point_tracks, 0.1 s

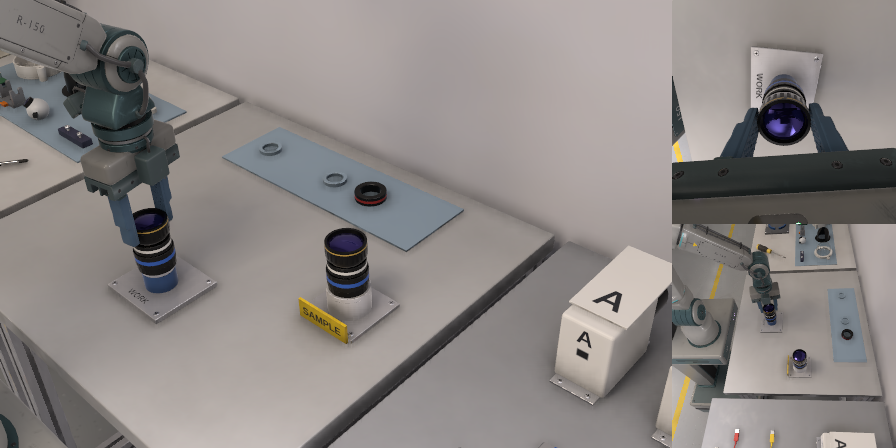R -238 -1 1027, 6 81 58, 55 -51 66, 50. Camera 683, -6 -81 -58
0: (126.1, 139.1, 0.957)
1: (126.0, 236.8, 1.004)
2: (165.2, 208.3, 1.050)

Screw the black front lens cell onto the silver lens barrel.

0: (126.7, 140.7, 0.958)
1: (121.9, 231.6, 1.018)
2: (171.3, 216.0, 1.039)
